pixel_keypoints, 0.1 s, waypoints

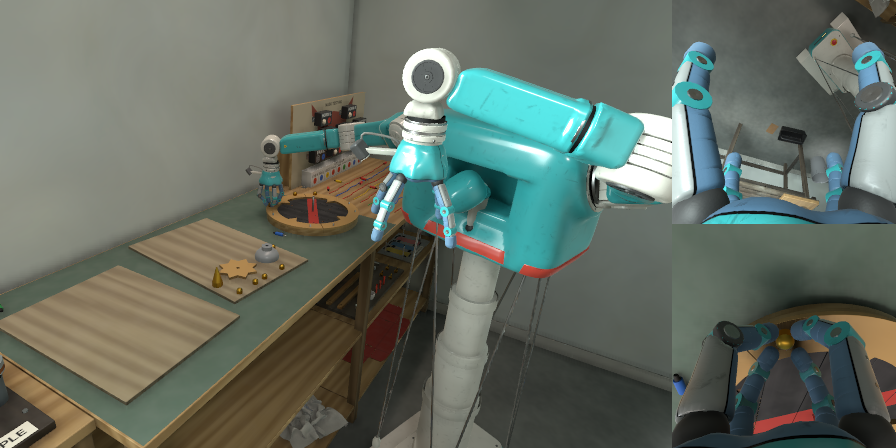R -243 -79 1645, -7 91 41, 89 -13 44, 20, tips 0 -15 122, 17 0 122, 0 18 123, -15 0 122. L 114 -2 674, -6 91 40, -65 -34 68, 126, tips 0 73 123, 73 0 123, 0 -73 123, -73 0 123. Base. Camera 1504, 7 -91 -40

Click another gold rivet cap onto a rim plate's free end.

R434419500428467498440465501t500498501i500500500m500499500r498500501 L585382500 B500500500
